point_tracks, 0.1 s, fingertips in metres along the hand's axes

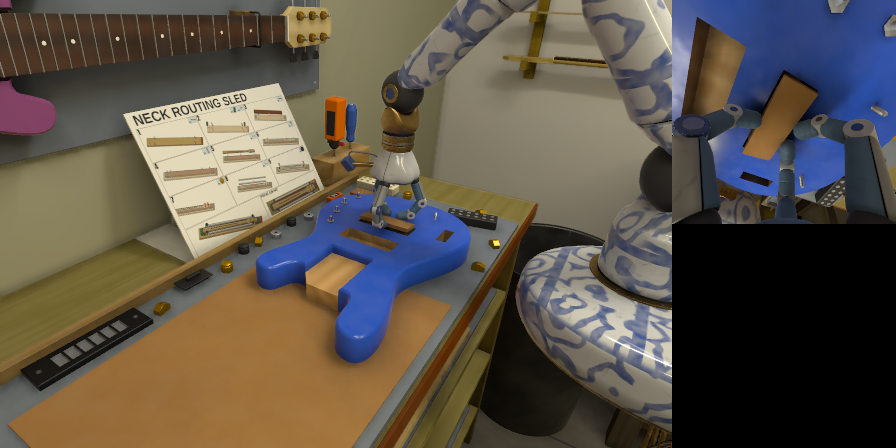R 109 -7 894, -3 90 44, 55 -35 76, 32, tips 0 -35 134, 14 13 131, -14 13 132. Base. Camera 459, 3 -89 -45
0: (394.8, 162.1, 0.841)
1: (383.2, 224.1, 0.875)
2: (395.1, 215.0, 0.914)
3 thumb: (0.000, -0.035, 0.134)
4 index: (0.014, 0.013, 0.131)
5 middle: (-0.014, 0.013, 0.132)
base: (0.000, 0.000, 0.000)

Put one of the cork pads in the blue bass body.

0: (394.9, 163.1, 0.842)
1: (385.1, 223.7, 0.881)
2: (393.6, 217.2, 0.909)
3 thumb: (0.000, -0.025, 0.130)
4 index: (0.011, 0.006, 0.128)
5 middle: (-0.011, 0.006, 0.129)
base: (0.000, 0.000, -0.001)
